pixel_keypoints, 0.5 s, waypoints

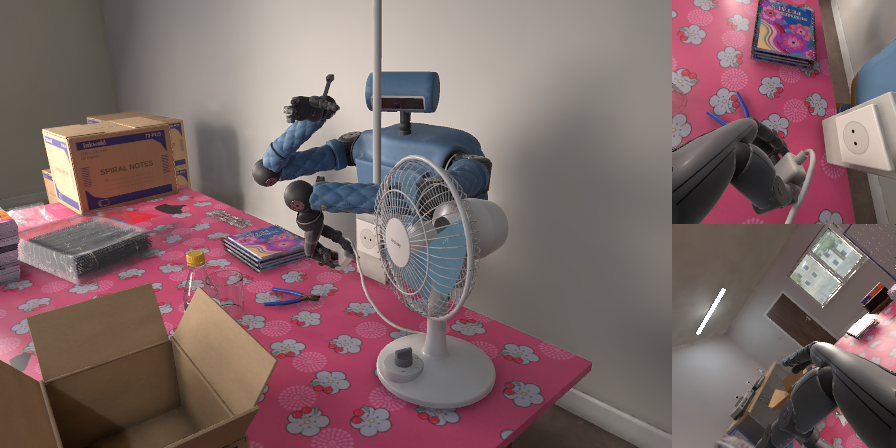R -57 -307 1371, 37 29 -88, -93 6 -37, 96, tips 17 -13 122, 29 106 124, 6 107 125, -18 107 121. L 17 77 1318, 80 51 30, 57 -51 -65, 35, tips 16 -20 123, 26 -72 124, 6 -71 124, -14 -43 57. Camera 656, -3 -94 -34

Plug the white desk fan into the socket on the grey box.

R463319500498325500456324500 L473519501515536525507537522t504466488i498519495m500518494r500500500
